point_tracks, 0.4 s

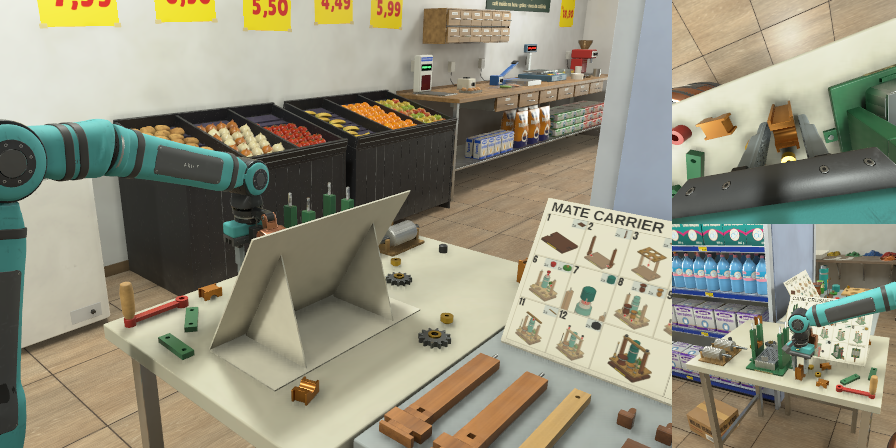R -204 104 1388, 0 95 32, 76 -21 62, 40. Base. Camera 1401, 0 -95 -31
0: (247.3, 219.0, 1.350)
1: (239.1, 269.9, 1.370)
2: (260.4, 263.5, 1.407)
base: (0.000, 0.000, 0.000)

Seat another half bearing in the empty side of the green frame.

0: (246.6, 205.9, 1.339)
1: (238.3, 257.4, 1.358)
2: (259.8, 251.3, 1.395)
